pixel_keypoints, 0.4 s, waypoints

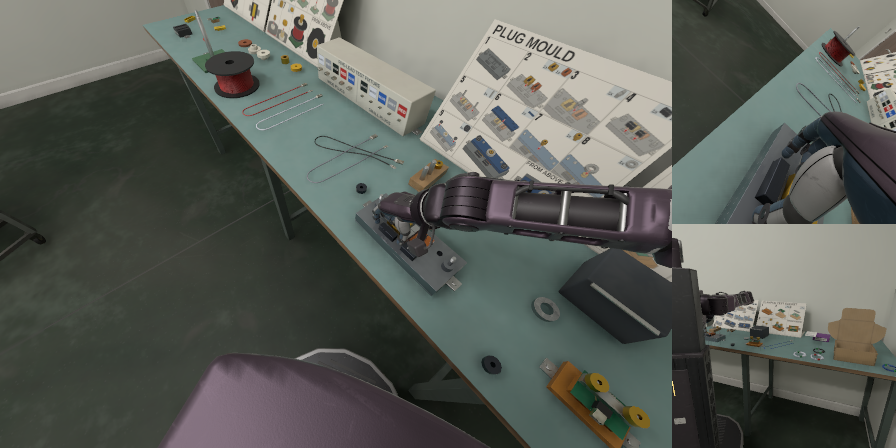R 109 12 533, 0 54 84, -63 -65 42, 35, tips 12 6 105, 12 71 105, 5 36 60, -9 34 52, -18 33 47. Base. Camera 499, 0 -55 -83

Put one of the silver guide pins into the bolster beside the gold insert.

R568429426563504442545480439t500502500i500499500m500500501r500500503l500500501 B500500500
